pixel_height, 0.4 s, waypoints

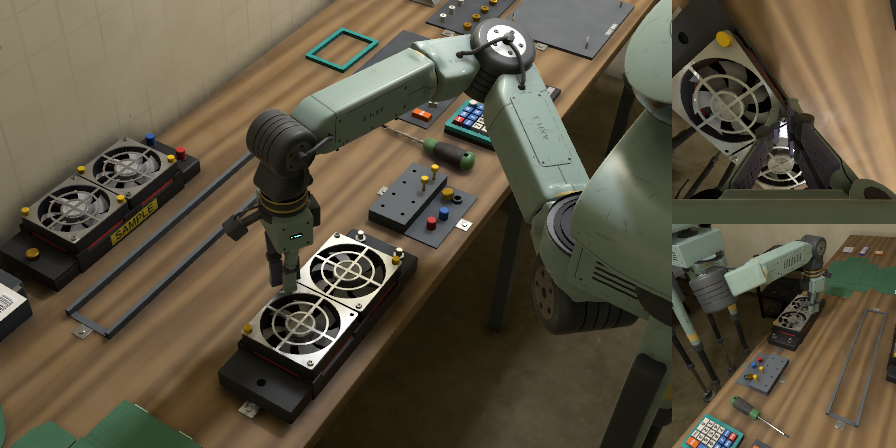R -66 945 897, 0 100 0, -40 0 92, 7. Base. Camera 1025, 0 68 73, 100 -1 0

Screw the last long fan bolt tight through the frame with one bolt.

R287273080500613500493 B500500500
